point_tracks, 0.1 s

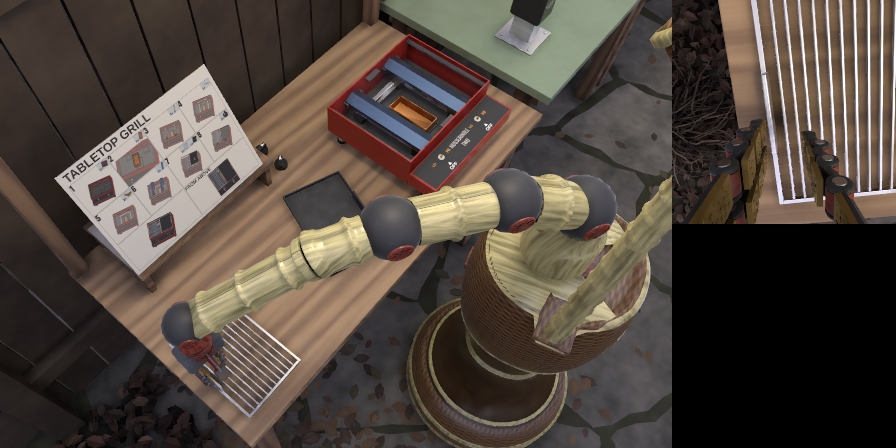R -273 320 1353, 1 49 87, 69 -63 35, 32. Base. Camera 2218, 0 -50 -87
0: (200.7, 350.9, 1.248)
1: (202.7, 376.2, 1.343)
2: (220.4, 359.5, 1.362)
base: (0.000, 0.000, 0.000)

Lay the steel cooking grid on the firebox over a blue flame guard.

0: (196.1, 357.6, 1.244)
1: (198.4, 383.3, 1.338)
2: (215.3, 365.6, 1.358)
